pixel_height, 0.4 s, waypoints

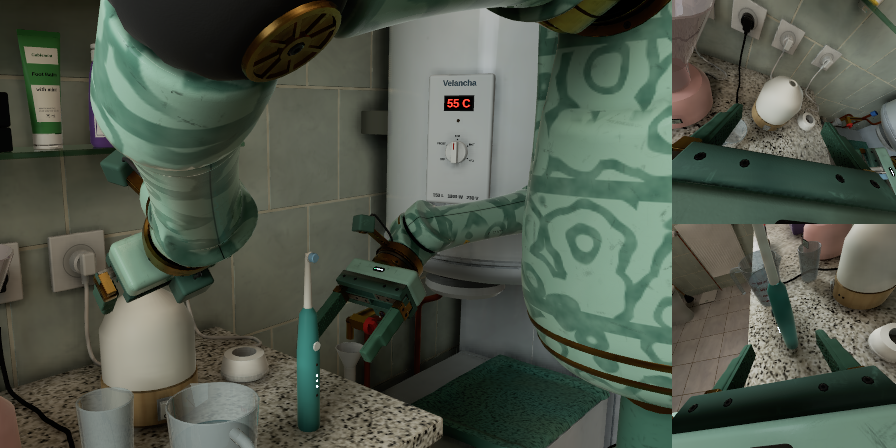R 8 296 760, -56 57 -60, -73 0 68, 85. L -188 181 643, -39 49 78, 78 -27 56, 110. Camera 398, 0 19 98, 100 0 0

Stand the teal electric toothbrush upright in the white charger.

R338344097500502498500 L159277218
